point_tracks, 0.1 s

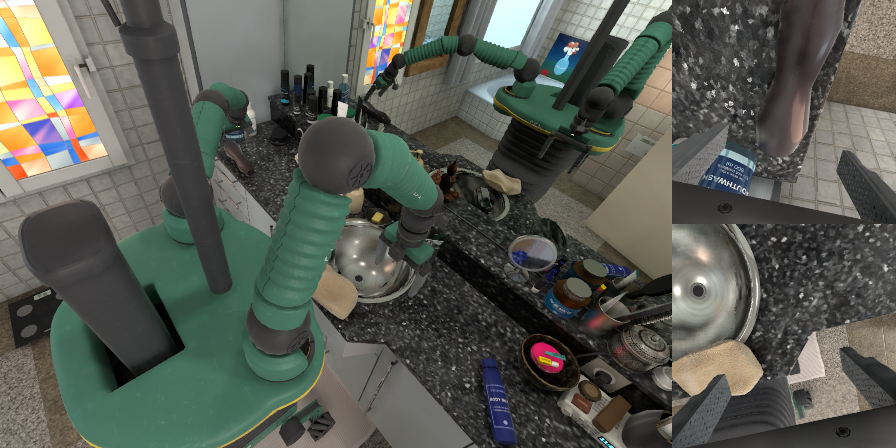R 154 131 843, -9 69 72, 63 60 -50, 110. L -451 -375 1444, -35 32 88, -81 37 -46, 110. Base. Camera 1743, 9 -69 -72
0: (406.3, 243.6, 0.757)
1: (377.3, 257.5, 0.876)
2: (413.7, 291.8, 0.810)
10: (234.7, 121.5, 1.339)
11: (218.0, 141.5, 1.415)
12: (246.2, 134.1, 1.474)
base: (0.000, 0.000, 0.000)

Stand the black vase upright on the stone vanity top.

0: (406.3, 243.6, 0.757)
1: (377.3, 257.4, 0.876)
2: (413.7, 291.7, 0.811)
10: (235.6, 124.2, 1.345)
11: (221.1, 142.9, 1.425)
12: (244.4, 136.7, 1.475)
